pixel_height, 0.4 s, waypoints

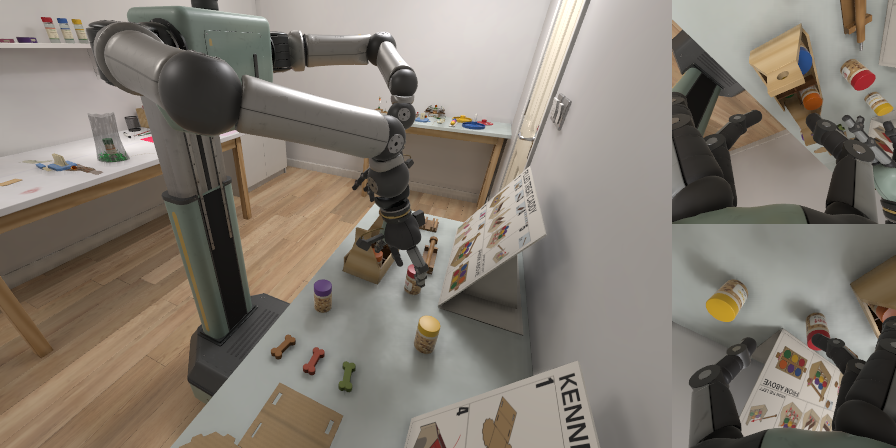R 173 433 528, 30 95 1, -35 11 93, 65, tips 0 -42 145, 23 103 129, 0 40 146, -23 103 129. L 136 383 783, -19 94 -29, 52 -15 -84, 51, tips 0 35 145, 23 -102 130, 0 -34 146, -23 -101 130. Base. Camera 566, 1 51 86, 100 -2 0

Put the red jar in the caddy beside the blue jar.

R413256113513513497501t500500500i500499501m500500500r500499501 L390186182493530473501t500501500i500501500m500500500r500499499 B500500500
